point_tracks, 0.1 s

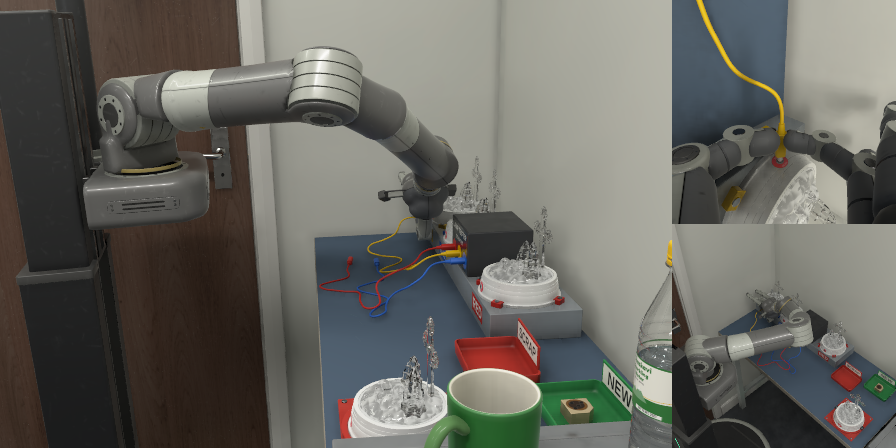R 196 -19 1588, 2 37 93, -5 -93 37, 3, tips 0 -16 157, 30 107 171, 0 10 159, -30 98 175. Camera 1303, -4 -96 -28
0: (423.8, 193.8, 1.476)
1: (419.1, 219.1, 1.584)
2: (418.2, 210.3, 1.592)
3: (0.000, -0.016, 0.157)
4: (0.030, 0.107, 0.171)
5: (0.000, 0.010, 0.159)
6: (-0.030, 0.098, 0.175)

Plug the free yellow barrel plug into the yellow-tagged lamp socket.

0: (426.0, 193.4, 1.476)
1: (421.3, 218.3, 1.584)
2: (420.5, 210.4, 1.591)
3: (0.000, 0.004, 0.143)
4: (0.030, 0.108, 0.171)
5: (0.000, -0.020, 0.136)
